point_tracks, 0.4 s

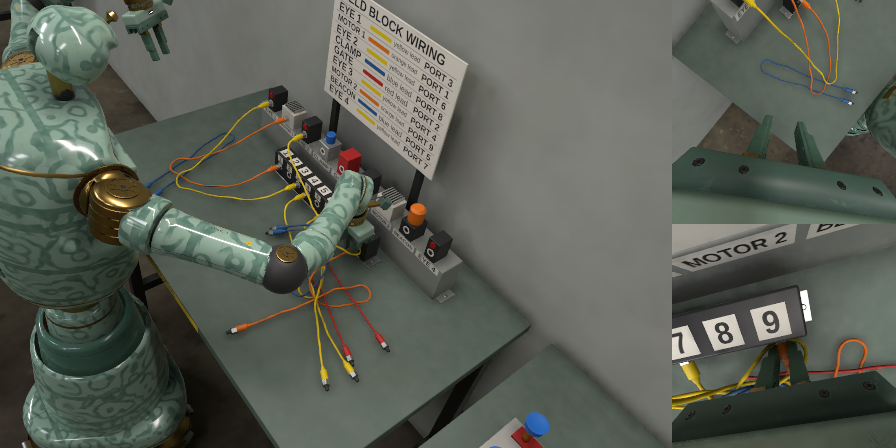R 36 61 1411, -1 65 76, 60 61 -51, 13. L -468 -455 1519, 20 78 59, -43 61 -66, 32. Base. Camera 1937, 12 -69 -71
0: (351.2, 215.8, 1.320)
1: (345.4, 243.6, 1.420)
2: (353.6, 252.0, 1.403)
10: (140.7, 6.4, 1.448)
11: (152.7, 55.8, 1.502)
12: (165.0, 47.7, 1.536)
base: (0.000, 0.000, 0.000)

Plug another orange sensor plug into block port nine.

0: (351.5, 215.6, 1.321)
1: (347.7, 244.8, 1.418)
2: (352.7, 249.9, 1.408)
10: (140.9, 6.4, 1.448)
11: (152.8, 55.8, 1.502)
12: (165.2, 47.7, 1.536)
